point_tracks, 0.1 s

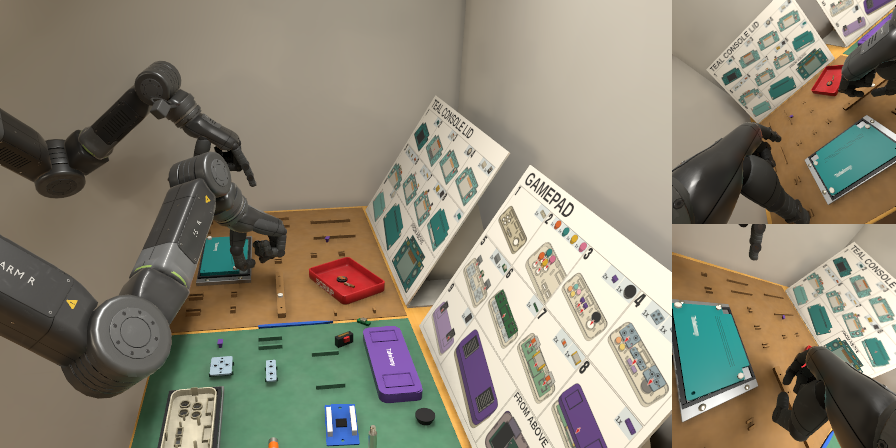R -135 76 1054, 1 91 40, 72 -29 63, 3, tips 17 34 105, 19 60 107, 7 43 69, -10 41 63, -21 40 57. L -225 -83 1200, 1 91 41, -100 4 -6, 72, tips 15 12 123, 16 -106 123, 7 -43 75, -10 -41 66, -21 -38 59. Base. Camera 538, -1 -91 -41
0: (253.0, 203.0, 1.006)
1: (252.4, 268.9, 1.047)
2: (262.7, 264.5, 1.062)
3: (0.017, 0.034, 0.105)
4: (0.019, 0.060, 0.107)
5: (0.007, 0.043, 0.069)
6: (-0.010, 0.041, 0.063)
7: (-0.021, 0.040, 0.057)
10: (216.5, 122.2, 1.151)
11: (198.5, 182.2, 1.197)
12: (245.1, 180.6, 1.203)
13: (0.015, 0.012, 0.123)
14: (0.016, -0.106, 0.123)
15: (0.007, -0.043, 0.075)
16: (-0.010, -0.041, 0.066)
17: (-0.021, -0.038, 0.059)
base: (0.000, 0.000, 0.000)

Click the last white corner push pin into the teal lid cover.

0: (270.6, 212.9, 0.980)
1: (267.6, 280.9, 1.019)
2: (281.2, 274.8, 1.038)
3: (0.017, 0.029, 0.106)
4: (0.018, 0.064, 0.108)
5: (0.007, 0.044, 0.074)
6: (-0.010, 0.040, 0.065)
7: (-0.021, 0.039, 0.059)
10: (216.5, 122.2, 1.151)
11: (198.6, 182.2, 1.197)
12: (245.1, 180.6, 1.203)
